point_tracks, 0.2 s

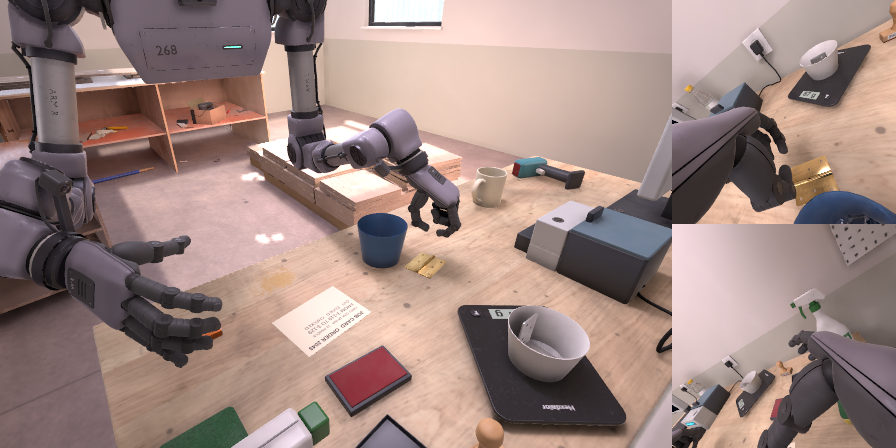R -154 58 430, 83 3 55, 49 42 -76, 96, tips 15 -34 109, 28 127 110, 5 128 111, -18 127 108, -44 120 88. L 201 19 756, 1 87 49, -88 -22 42, 6, tips 15 -31 108, 22 -62 109, 5 -44 74, -11 -40 66, -27 -38 59. Base. Camera 1370, -2 -87 -49
0: (79.9, 277.0, 0.364)
1: (194.5, 248.6, 0.474)
2: (215.9, 301.0, 0.386)
3: (0.015, -0.034, 0.109)
4: (0.028, 0.127, 0.110)
5: (0.005, 0.128, 0.111)
6: (-0.018, 0.127, 0.108)
7: (-0.044, 0.120, 0.088)
10: (439.1, 178.3, 0.697)
11: (425.6, 230.8, 0.762)
12: (438.1, 233.7, 0.751)
13: (0.015, -0.031, 0.108)
14: (0.022, -0.062, 0.109)
15: (0.005, -0.044, 0.074)
16: (-0.011, -0.040, 0.066)
17: (-0.027, -0.038, 0.059)
base: (0.000, 0.000, 0.000)

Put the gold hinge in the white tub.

0: (79.8, 277.1, 0.363)
1: (194.4, 248.6, 0.474)
2: (215.8, 301.0, 0.385)
3: (0.015, -0.034, 0.110)
4: (0.028, 0.126, 0.111)
5: (0.005, 0.127, 0.111)
7: (-0.044, 0.121, 0.088)
10: (437.5, 189.7, 0.709)
11: (424.4, 240.5, 0.773)
12: (436.8, 243.5, 0.762)
13: (0.015, -0.032, 0.109)
14: (0.022, -0.062, 0.110)
17: (-0.027, -0.038, 0.060)
